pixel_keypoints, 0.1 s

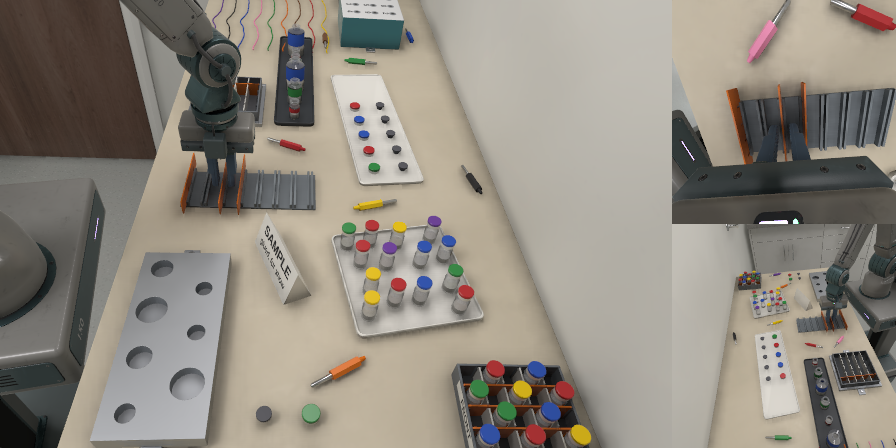R -193 -80 830, -8 69 72, 100 2 8, 16. Camera 587, 7 -69 -72

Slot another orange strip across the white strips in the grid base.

R381342500382429501393430499
